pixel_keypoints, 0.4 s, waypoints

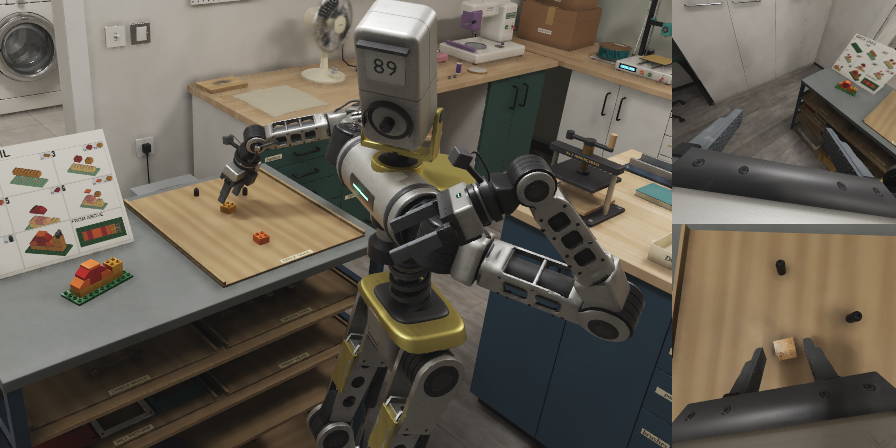R -300 -82 2064, -42 68 60, 51 -37 78, 53. L 94 22 1096, -89 40 22, 7 -35 93, 110. Base. Camera 985, 7 -88 -47

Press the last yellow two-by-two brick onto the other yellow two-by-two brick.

R407425507 L636472500 B500500500
